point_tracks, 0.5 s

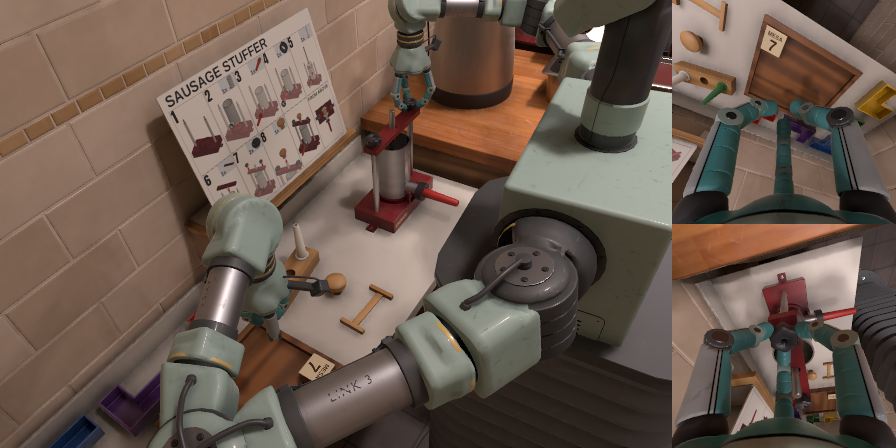R 180 -298 1272, 9 73 68, 20 65 -73, 27, tips 0 -22 145, 19 11 146, -19 10 146. L -107 154 832, 3 64 77, 36 71 -61, 17, tips 0 17 146, 14 -9 146, -14 -8 146. Base. Camera 921, -10 -73 -68
0: (409.1, 54.5, 1.190)
1: (405.9, 96.6, 1.289)
2: (411.9, 105.9, 1.254)
3: (0.000, -0.022, 0.145)
4: (0.019, 0.011, 0.146)
5: (-0.019, 0.010, 0.146)
10: (257.0, 277.7, 0.740)
11: (271.0, 329.3, 0.821)
12: (264.6, 310.2, 0.843)
13: (0.000, 0.017, 0.146)
14: (0.014, -0.009, 0.146)
15: (-0.014, -0.008, 0.146)
base: (0.000, 0.000, 0.000)

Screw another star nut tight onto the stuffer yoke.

0: (409.4, 54.0, 1.189)
1: (414.5, 98.6, 1.276)
2: (403.3, 102.8, 1.266)
3: (0.000, -0.004, 0.136)
4: (-0.004, -0.002, 0.131)
5: (0.004, -0.003, 0.131)
10: (257.2, 277.7, 0.739)
11: (271.2, 329.1, 0.820)
12: (264.8, 310.2, 0.843)
13: (0.000, 0.016, 0.147)
14: (0.014, -0.008, 0.146)
15: (-0.014, -0.008, 0.147)
